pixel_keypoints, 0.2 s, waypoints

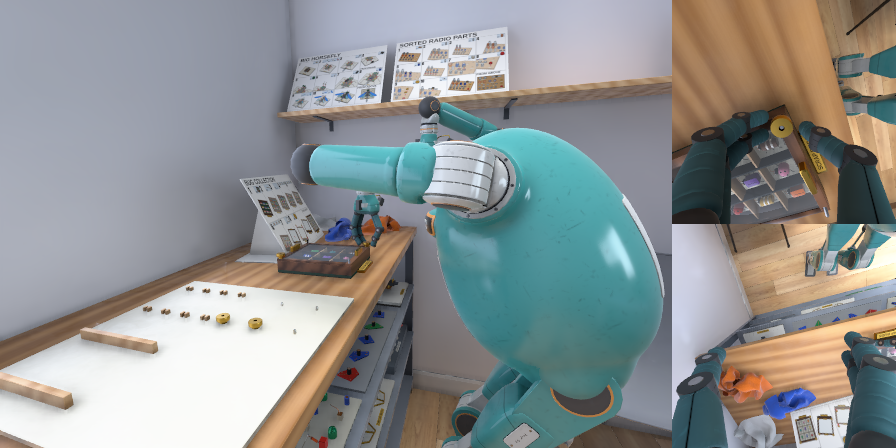R 324 -165 1173, 3 98 17, -52 17 -84, 126, tips 0 -75 146, 12 74 147, -12 74 147. L 98 53 1048, 4 98 18, 68 10 -72, 33, tips 0 25 145, 12 -25 146, -12 -24 147. Base. Camera 299, -3 -98 -17

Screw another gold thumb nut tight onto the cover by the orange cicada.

R591377500 L529465499537523496523520503t500500500m500500500 B500500500
